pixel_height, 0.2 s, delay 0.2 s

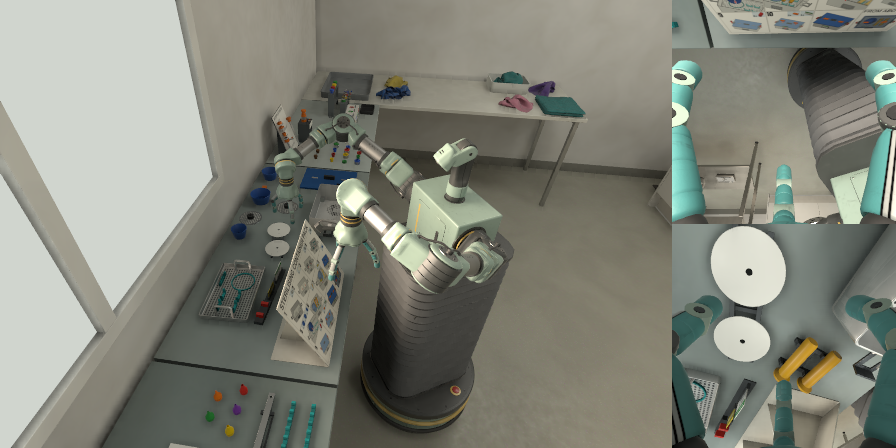R -186 1014 1344, 1 100 0, 97 -1 -23, 116, tips 0 -66 146, 57 33 146, -57 33 146. L 52 800 827, 0 100 0, -36 0 93, 142, tips 0 82 147, 71 -41 147, -71 -41 147. Base. Camera 1143, 1 63 78, 100 -2 0

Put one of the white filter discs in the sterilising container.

R277217078500427501501t500500500i500500500m500500500 L348260343 B500500500
